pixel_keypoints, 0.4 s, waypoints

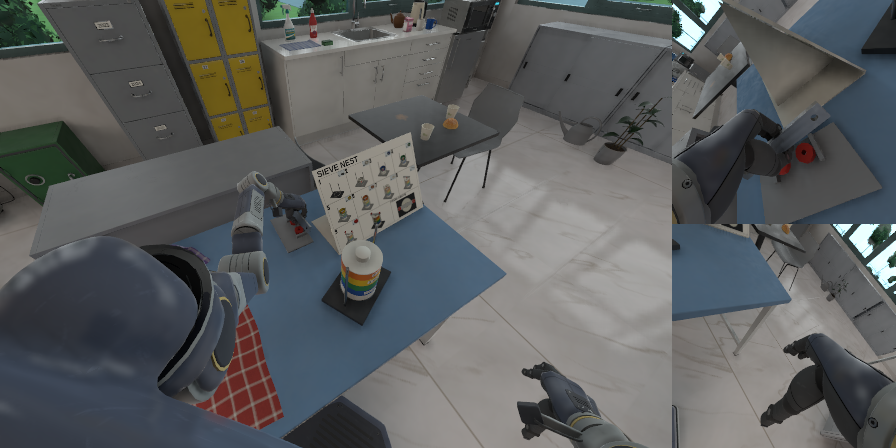R 391 357 497, 0 66 75, 49 -65 58, 96, tips 15 -12 123, 21 102 125, 4 107 125, -12 107 122, -28 105 102. L -142 -9 909, -1 66 75, -85 39 -36, 0, tips 15 -43 122, 23 -52 124, 5 -51 122, -11 -43 56, -22 -42 51. Base. Head 30 48. Camera 1511, 0 -67 -75

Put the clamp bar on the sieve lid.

R733747499689809500692718500t500500500i500504498m500500500r500500500l500500499 L456453484t501488495i498507498m500505498r500500500l501500500 B500500500
